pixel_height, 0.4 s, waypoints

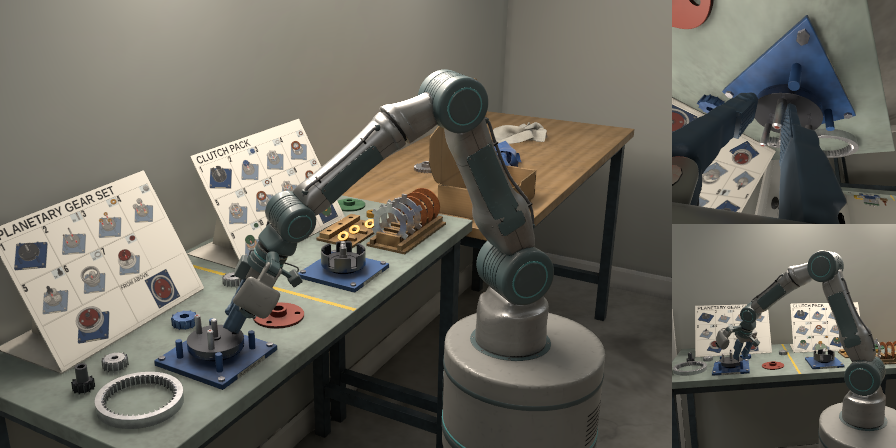R -215 770 1448, -48 88 -3, 7 0 -100, 34. Base. Camera 838, -1 36 93, 100 2 0

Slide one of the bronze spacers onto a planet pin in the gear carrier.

R233294127499497499500 B500500500
